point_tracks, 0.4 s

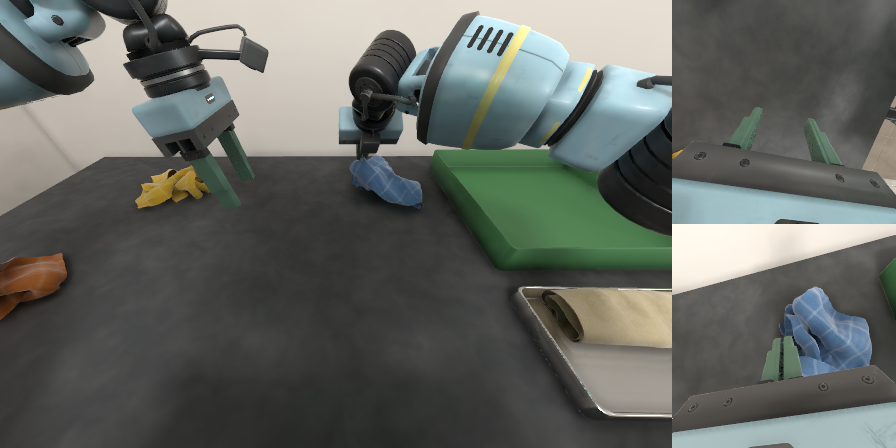R 60 -159 506, -1 21 98, 100 -1 1, 2. L -139 -56 317, 20 73 66, 0 67 -74, 59. Base. Head 0 41. Camera 322, 0 -75 -66
0: (370.3, 116.7, 0.388)
1: (356.5, 152.5, 0.505)
2: (366.4, 152.5, 0.506)
10: (181.7, 88.8, 0.238)
11: (226.8, 200.4, 0.288)
12: (244.9, 169.9, 0.347)
base: (0.000, 0.000, 0.000)
head: (-0.001, 0.722)

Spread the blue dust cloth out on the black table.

0: (384.7, 83.6, 0.333)
1: (360.6, 126.5, 0.451)
2: (373.1, 126.2, 0.454)
10: (140.1, 83.7, 0.223)
11: (213.0, 196.4, 0.278)
12: (231.8, 161.9, 0.332)
